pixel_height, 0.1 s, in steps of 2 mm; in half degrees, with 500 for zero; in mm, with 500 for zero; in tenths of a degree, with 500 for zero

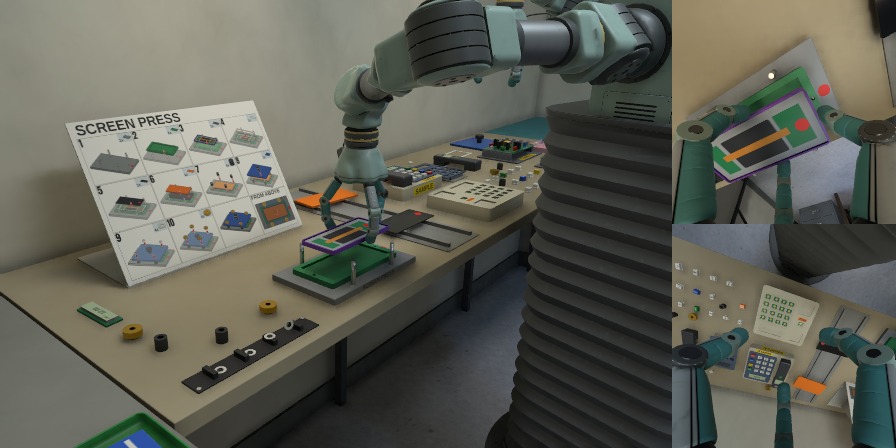R 382 117 1320, 0 100 0, -79 0 -61, 89, tips 0 -53 147, 46 26 146, -46 26 146. L 45 350 963, 0 100 0, 65 0 76, 84, tips 0 49 146, 44 -25 147, -44 -25 146. Base. Camera 1229, 0 34 94, 100 0 0

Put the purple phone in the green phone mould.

R502077556500500500501t500501500i500500500m500500500 L359233432499500500485t500494499i490505499m511504499 B500500500
